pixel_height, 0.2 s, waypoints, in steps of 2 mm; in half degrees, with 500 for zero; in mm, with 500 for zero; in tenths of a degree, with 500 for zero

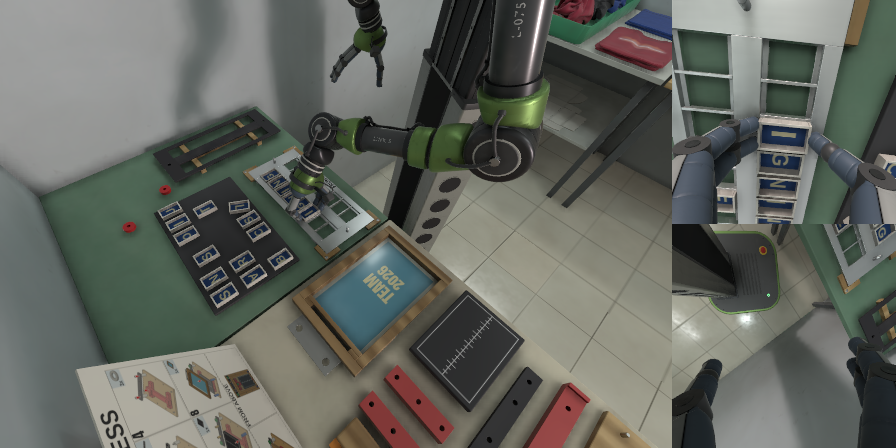R 83 497 902, -21 98 -4, -96 -22 -19, 126, tips 0 -75 146, 12 74 147, -12 74 147. L -50 659 521, 0 100 1, -75 1 -66, 49, tips 0 33 145, 12 -33 147, -12 -33 147. Base. Camera 1534, 3 81 59, 100 -4 0

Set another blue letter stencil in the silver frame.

Rt500500500i500500500m500500500 L308209438500500500505t500503500i500497500m500497500 B500500500
